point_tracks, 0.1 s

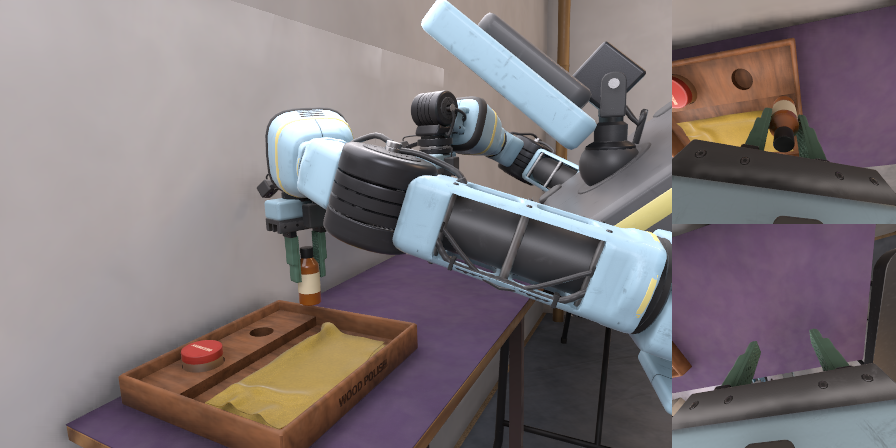R 209 -24 1047, 6 98 18, 55 -18 81, 70. L -45 76 813, 7 98 17, 83 -15 54, 34. Base. Camera 327, -6 -98 -18
0: (434.3, 152.9, 1.025)
1: (426.9, 214.9, 1.010)
2: (443.9, 207.9, 1.083)
10: (301.1, 196.5, 0.793)
11: (321.1, 267.2, 0.828)
12: (292.2, 274.0, 0.798)
base: (0.000, 0.000, 0.000)

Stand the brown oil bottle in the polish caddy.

0: (434.3, 153.0, 1.025)
1: (427.0, 215.0, 1.010)
2: (443.9, 207.9, 1.083)
10: (278.2, 198.9, 0.779)
11: (289.8, 272.6, 0.807)
12: (279.8, 275.5, 0.793)
